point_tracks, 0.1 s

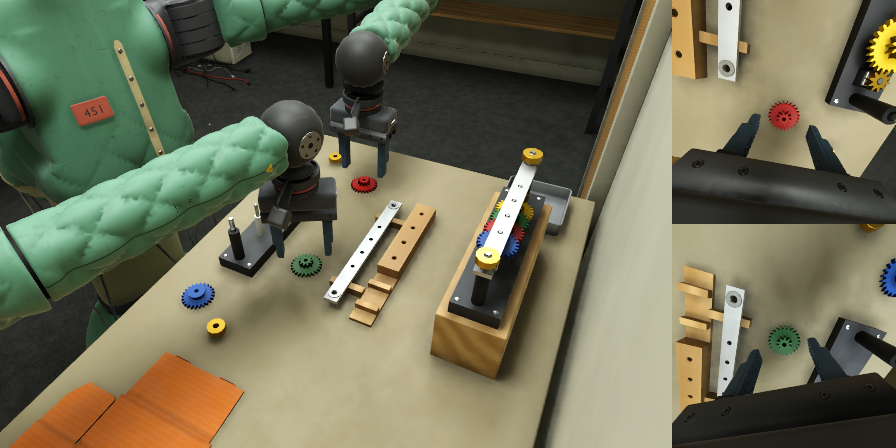R -51 37 812, 5 75 66, -100 5 2, 64. L 53 -112 966, 4 75 66, -88 -29 38, 64. Camera 606, -5 -75 -66
0: (296.0, 186.2, 0.733)
1: (329.7, 245.2, 0.811)
2: (276.8, 247.7, 0.812)
10: (362.2, 107.2, 0.887)
11: (343.0, 158.9, 0.982)
12: (383.1, 169.6, 0.950)

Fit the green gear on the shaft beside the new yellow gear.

0: (297.6, 198.0, 0.748)
1: (330.5, 254.8, 0.826)
2: (278.6, 257.1, 0.827)
10: (362.3, 107.2, 0.887)
11: (343.1, 158.8, 0.982)
12: (383.2, 169.6, 0.950)
